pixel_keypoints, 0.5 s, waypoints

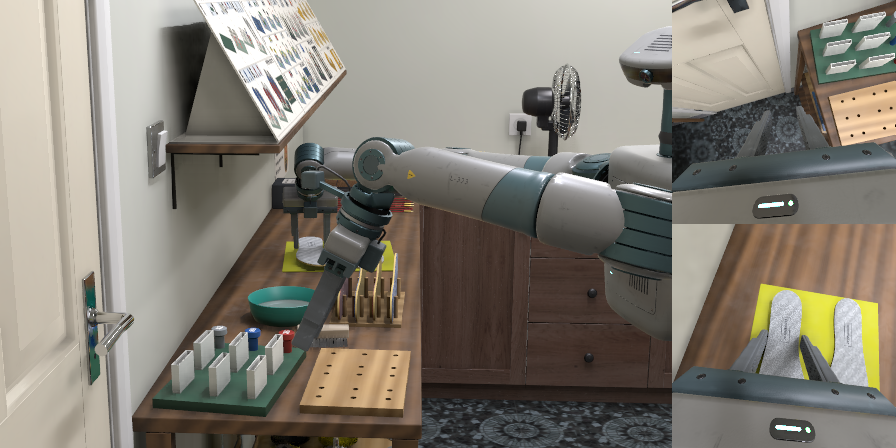R -62 45 2529, -1 73 69, 100 -1 2, 62. L -38 149 1394, -40 87 28, 21 -21 95, 46. Base. Camera 1446, -1 -98 -22

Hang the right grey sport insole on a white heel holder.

R483462440458524431481512449 L508548500477649500466672500 B500500500
